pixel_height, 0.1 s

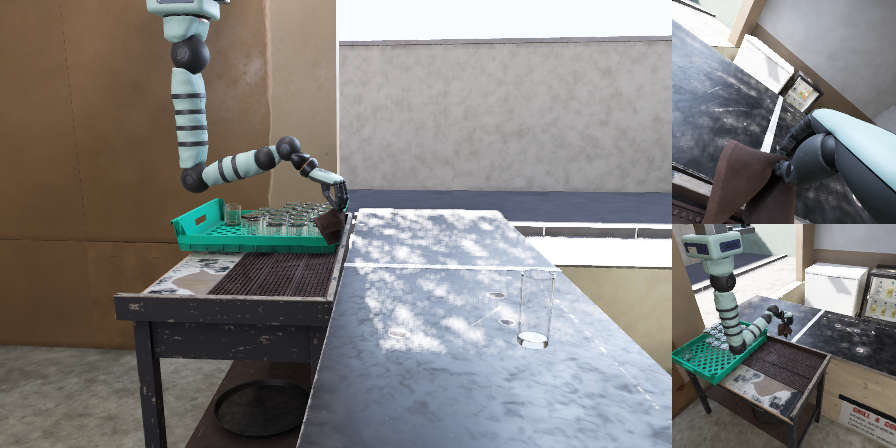R 5 304 1568, 19 98 -4, 96 -19 -20, 0, tips 14 42 123, 21 56 124, 5 54 126, -11 50 122, -29 51 109. Base. Camera 479, 0 22 98, 100 0 0

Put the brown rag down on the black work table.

R327205180500503500501t507539475i498481491m500484492r500501499l500500500
